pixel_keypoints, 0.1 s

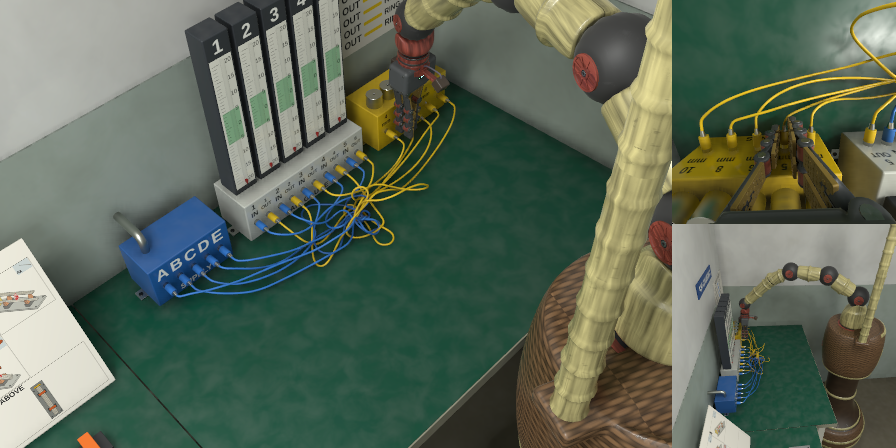R 159 -217 1716, 2 64 77, -73 54 -42, 12. Base. Camera 1186, -6 -67 -74

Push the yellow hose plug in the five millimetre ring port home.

R572286502574347499568354502 B500500500
